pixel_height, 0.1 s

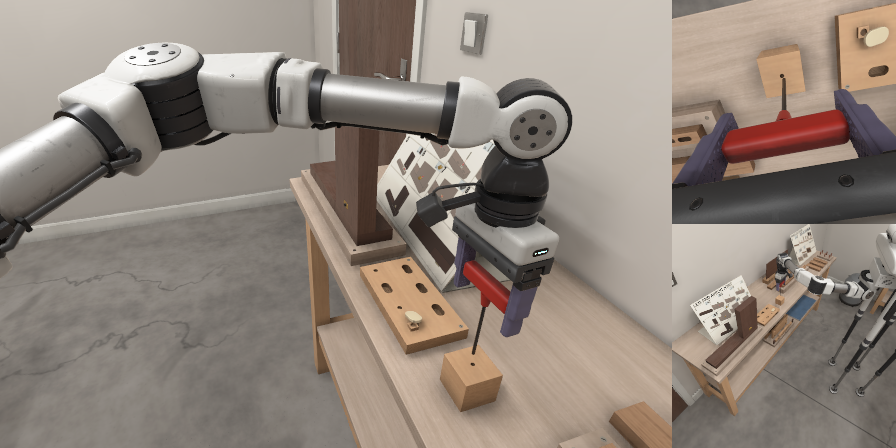R 178 339 378, 0 100 -1, -33 1 94, 83. Base. Camera 507, -1 52 86, 100 2 0

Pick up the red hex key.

R466279187494474491487
